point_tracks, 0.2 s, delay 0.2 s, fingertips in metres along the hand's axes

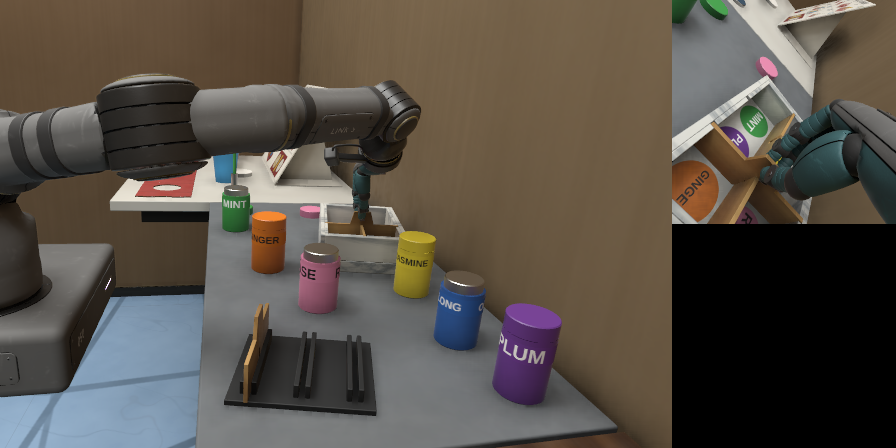R 44 -20 811, -3 91 41, -9 -41 91, 1, tips 15 31 104, 19 46 106, 6 45 104. Base. Camera 293, 7 -95 -29
0: (365.2, 140.8, 0.762)
1: (362.3, 213.5, 0.801)
2: (360.5, 208.6, 0.820)
3 thumb: (0.015, 0.031, 0.104)
4 index: (0.019, 0.046, 0.106)
5 middle: (0.006, 0.045, 0.104)
base: (0.000, 0.000, 0.000)

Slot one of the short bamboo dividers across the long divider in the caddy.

0: (365.8, 126.2, 0.752)
1: (363.2, 201.8, 0.786)
2: (360.8, 194.9, 0.815)
3 thumb: (0.014, 0.029, 0.104)
4 index: (0.018, 0.052, 0.105)
5 middle: (0.005, 0.052, 0.105)
